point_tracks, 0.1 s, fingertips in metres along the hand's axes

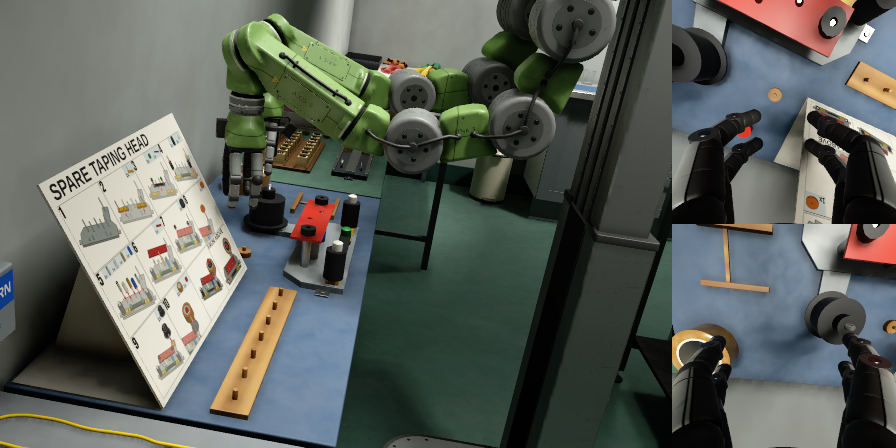R -157 -140 1439, -12 93 35, 1 35 -93, 126, tips 19 -73 147, 18 74 147, -18 74 147, -18 -74 147. L -171 -53 1200, -12 93 36, 26 38 -89, 51, tips 19 33 147, 18 -34 147, -18 -33 147, -18 33 147. Base. Camera 525, 13 -93 -35
0: (266.4, 102.0, 1.397)
1: (264.4, 149.0, 1.507)
2: (258.1, 167.1, 1.370)
3 thumb: (0.019, -0.073, 0.147)
4 index: (0.018, 0.074, 0.147)
5 middle: (-0.018, 0.074, 0.147)
6 ring: (-0.018, -0.074, 0.147)
10: (244.0, 127.6, 1.157)
11: (241.9, 200.3, 1.169)
12: (236.4, 186.7, 1.231)
13 thumb: (0.019, 0.033, 0.147)
14 index: (0.018, -0.034, 0.147)
15 middle: (-0.018, -0.033, 0.147)
16 ring: (-0.018, 0.033, 0.147)
base: (0.000, 0.000, 0.000)

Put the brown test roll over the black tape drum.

0: (261.1, 100.7, 1.447)
1: (259.5, 146.1, 1.558)
2: (252.9, 163.5, 1.422)
3 thumb: (0.019, -0.074, 0.147)
10: (244.0, 127.6, 1.157)
11: (241.9, 200.2, 1.169)
12: (236.4, 186.7, 1.232)
13 thumb: (0.019, 0.034, 0.147)
16 ring: (-0.018, 0.034, 0.147)
